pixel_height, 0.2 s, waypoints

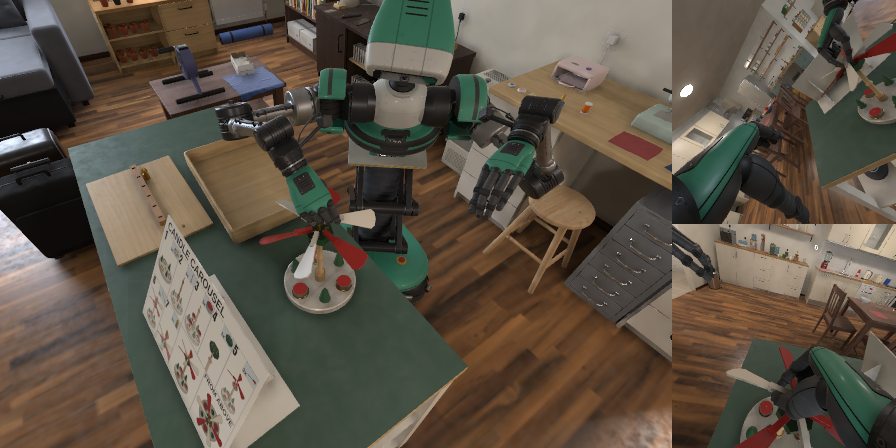R 10 584 546, 39 91 10, 35 -5 -94, 0, tips 19 36 124, 17 56 126, 6 45 62, -10 43 56, -22 42 51. L 330 525 537, -9 90 -42, 70 35 62, 96, tips 15 12 123, 21 -106 124, 4 -106 125, -13 -107 122, -28 -104 102. Base. Camera 834, 2 74 67, 100 -2 0

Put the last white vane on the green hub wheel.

R333217250496491483501t501516494i502483494m500499501r500499500l500500500 L486203310i500500500m500500500 B500500500
